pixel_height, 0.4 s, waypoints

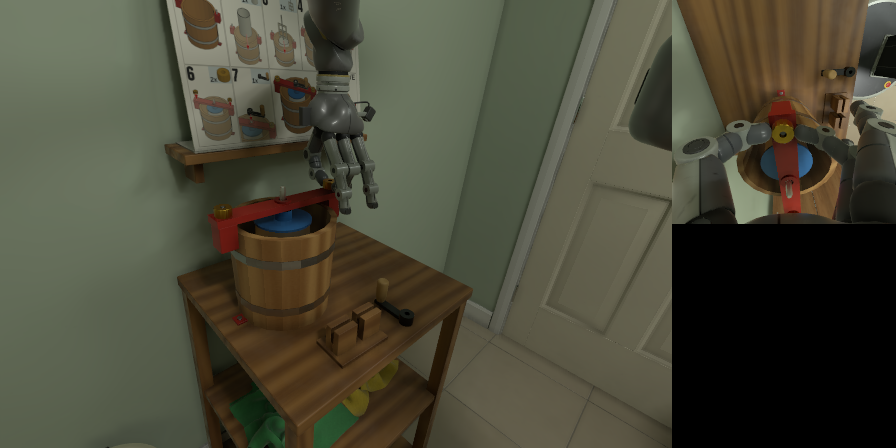R 0 214 630, 2 100 -3, 56 -4 -83, 28, tips 0 -28 157, 30 95 176, 0 23 161, -30 95 176. Base. Camera 438, 2 42 91, 100 -5 0

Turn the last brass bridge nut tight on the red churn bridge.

R329185225500402500508t500497501i500521488m500506499r500525485 B500500500
